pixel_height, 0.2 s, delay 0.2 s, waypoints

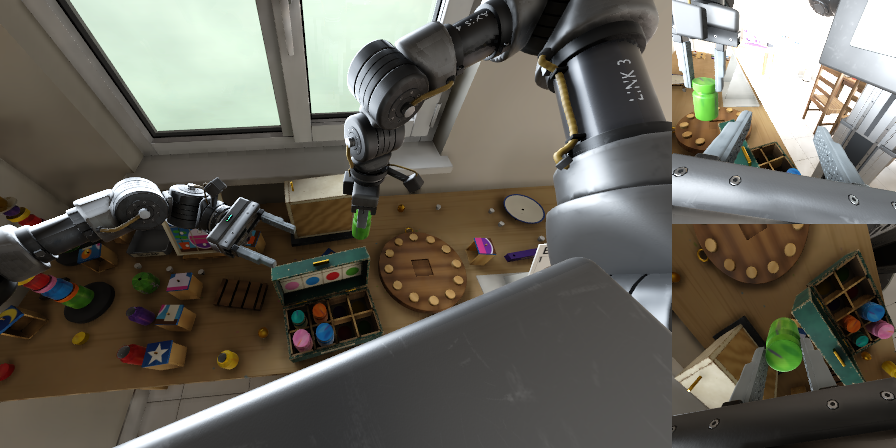R 61 436 338, 1 100 0, -16 0 -99, 38. L -110 413 246, 93 14 -35, -36 0 -93, 72. Base. Head -20 54. Camera 727, 0 81 58, 100 0 0

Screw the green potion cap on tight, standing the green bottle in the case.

R343223315499408500462 L279244314500500501500 B500500500 E501500
